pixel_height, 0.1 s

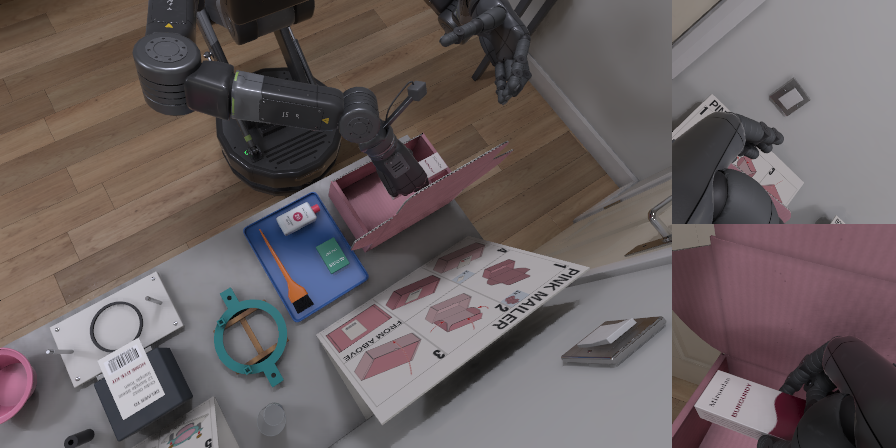R 234 722 343, 40 87 28, 53 3 -85, 23, tips 16 20 124, 15 70 125, 6 45 63, -10 43 56, -22 42 50. L 255 448 400, -64 -6 -77, -77 0 64, 96, tips 15 12 123, 21 -106 124, 4 -106 125, -13 -107 122, -28 -104 102. Base. Camera 851, 9 95 31, 100 -9 0

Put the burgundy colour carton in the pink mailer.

R413177120500500500485t501510498i501491498m500500500r500500500l501500500 L479062403 B500500500
